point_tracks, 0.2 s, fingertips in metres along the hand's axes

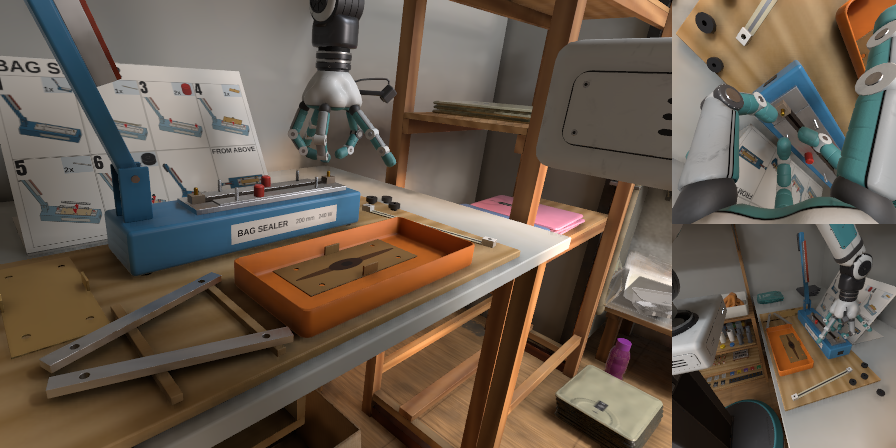R -13 -116 739, -6 94 33, -75 18 -64, 34, tips 0 -25 132, 113 -37 129, 15 20 133, -14 20 133, -113 -37 129. Base. Camera 264, 6 -94 -33
0: (331.1, 88.1, 0.699)
1: (338.6, 157.2, 0.756)
2: (315.8, 159.5, 0.722)
3 thumb: (0.000, -0.025, 0.132)
4 index: (0.113, -0.037, 0.129)
5 middle: (0.015, 0.020, 0.133)
6 ring: (-0.014, 0.020, 0.133)
7 little: (-0.113, -0.037, 0.129)
base: (0.000, 0.000, 0.000)

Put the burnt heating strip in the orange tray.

0: (330.9, 97.5, 0.704)
1: (338.0, 165.4, 0.762)
2: (315.2, 168.0, 0.727)
4 index: (0.113, -0.036, 0.129)
7 little: (-0.114, -0.037, 0.128)
